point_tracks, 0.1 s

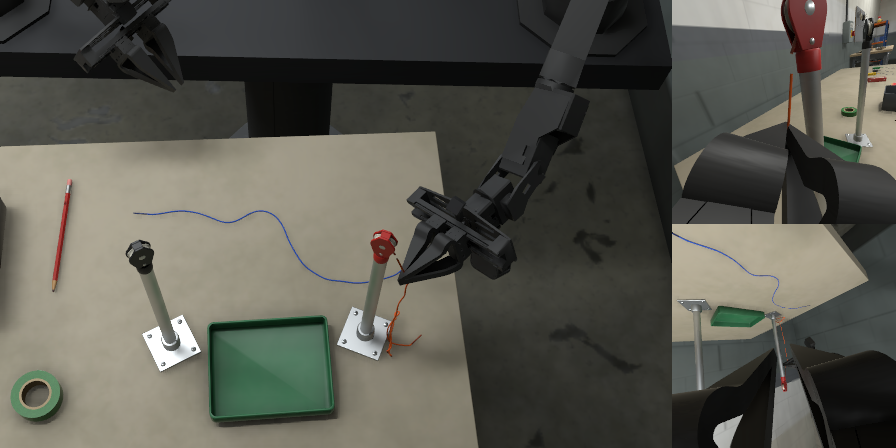R -213 -188 1196, 66 72 20, 60 -67 42, 14. L 82 62 1055, -71 65 -26, -62 -43 65, 0. Camera 1178, 4 -45 -89
0: (106.8, 8.4, 1.172)
1: (163.4, 87.0, 1.189)
2: (180.9, 71.3, 1.203)
10: (476.1, 209.5, 1.087)
11: (400.0, 272.6, 1.062)
12: (411.7, 280.7, 1.049)

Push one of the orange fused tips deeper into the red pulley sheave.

0: (107.0, 8.5, 1.171)
1: (163.5, 87.1, 1.189)
2: (181.1, 71.5, 1.203)
10: (476.2, 209.6, 1.086)
11: (400.5, 273.3, 1.062)
12: (412.0, 280.8, 1.048)
